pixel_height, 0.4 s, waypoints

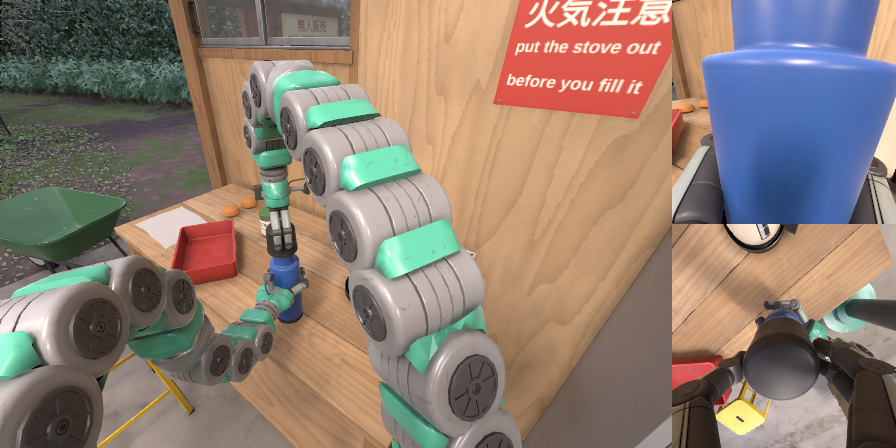R -132 395 598, 0 100 0, 28 0 -96, 65, tips 0 -44 145, 12 38 146, -12 37 146. L -123 541 644, 26 0 97, 97 0 -26, 21, tips 0 26 143, 12 -12 144, -12 -12 143. Camera 715, 0 52 85, 100 0 0

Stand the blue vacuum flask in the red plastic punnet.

R281244290500500500485t500527495i500479496m500479496 L291268175500500501485t500481494i500511497m500509497
